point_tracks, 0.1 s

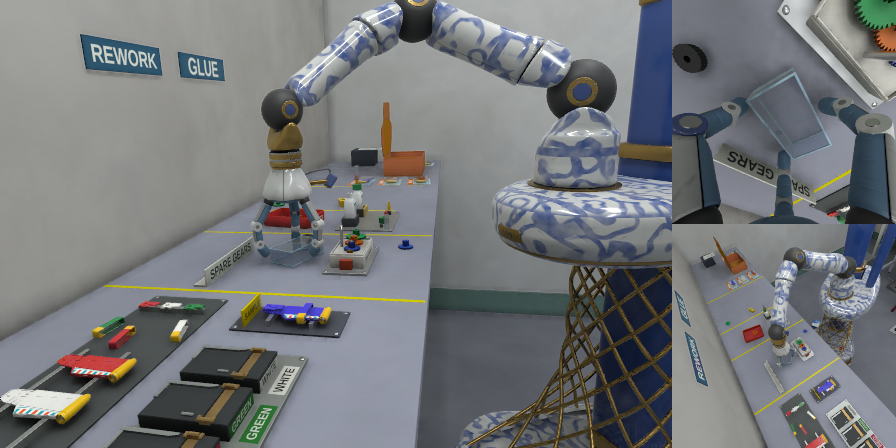R -85 40 893, 4 97 24, -7 25 -97, 87, tips 0 -52 146, 44 26 146, -45 26 147. Base. Camera 282, -4 -97 -25
0: (286.2, 181.9, 0.864)
1: (294.8, 236.3, 0.945)
2: (285.7, 252.6, 0.841)
3: (0.000, -0.052, 0.146)
4: (0.044, 0.026, 0.146)
5: (-0.045, 0.026, 0.147)
base: (0.000, 0.000, 0.000)

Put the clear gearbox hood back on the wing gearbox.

0: (286.2, 181.7, 0.864)
1: (294.5, 236.5, 0.942)
2: (285.9, 251.9, 0.844)
3: (0.000, -0.046, 0.146)
4: (0.040, 0.023, 0.146)
5: (-0.040, 0.023, 0.147)
